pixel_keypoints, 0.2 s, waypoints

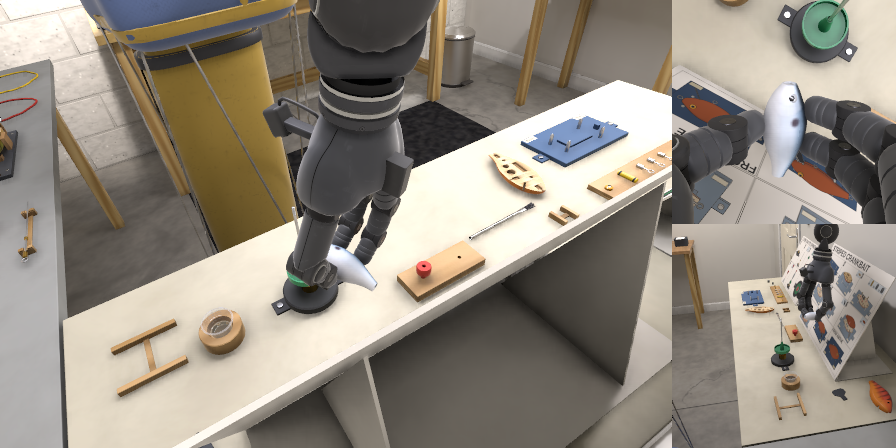R 4 35 430, -7 67 74, 57 -58 58, 26, tips 0 -25 176, 15 23 178, -15 23 178. Base. Camera 484, -10 -74 -66

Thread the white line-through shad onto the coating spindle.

R490411469477544510502524473t500511497i500492498m500491497 B500500500
